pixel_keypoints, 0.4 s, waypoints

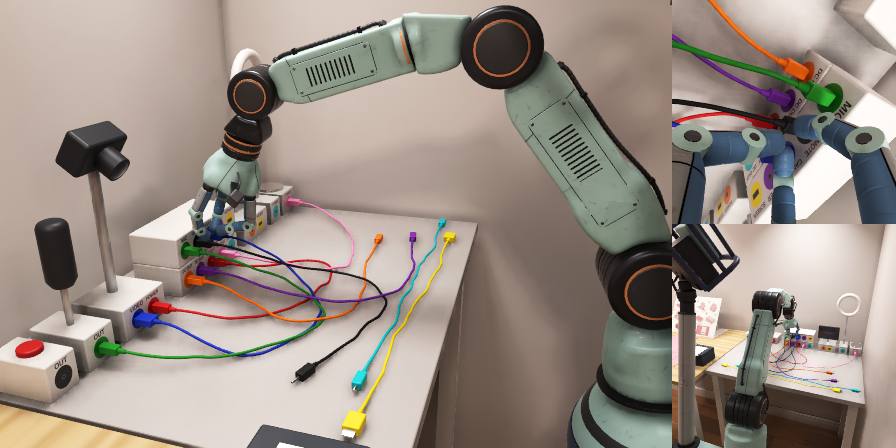R -201 13 980, -34 83 44, -89 -44 14, 13, tips 0 -8 133, 15 8 146, -16 9 147. Base. Camera 446, -2 -94 -35

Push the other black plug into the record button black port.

R403405492392506493377495492t500500500i500500500m501500500 B500500500
